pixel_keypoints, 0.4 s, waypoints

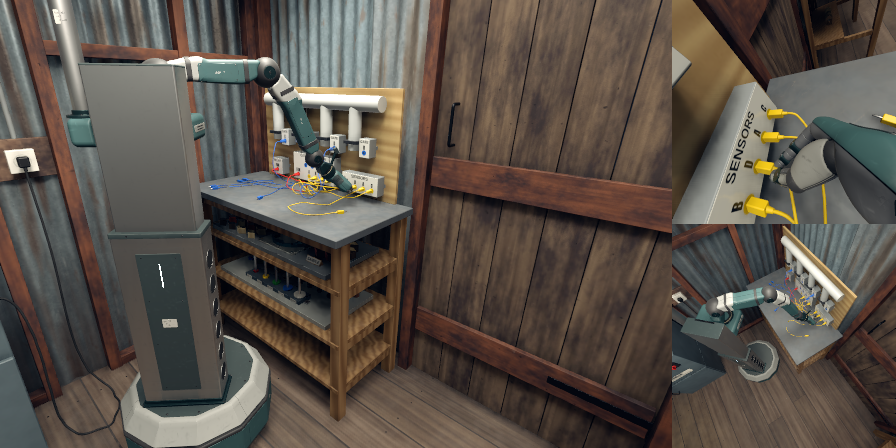R 59 -157 1593, 31 16 94, 61 72 -33, 0, tips 14 38 124, 17 54 126, 7 44 64. Base. Camera 1325, 1 -93 -35

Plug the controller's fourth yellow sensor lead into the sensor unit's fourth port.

R506432508513441507516446507t503519493i503478491m500500500 B500500500
